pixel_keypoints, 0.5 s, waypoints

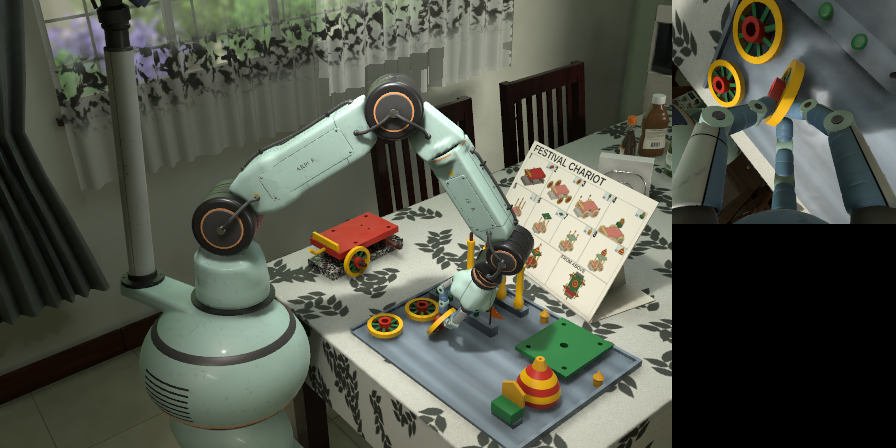R 243 195 1489, -33 59 74, 61 73 -31, 12, tips 0 -17 147, 9 6 147, -11 7 147. Base. Camera 961, -6 -88 -47

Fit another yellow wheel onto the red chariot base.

R636577497608620495615630497t500510497i495495496m507493497
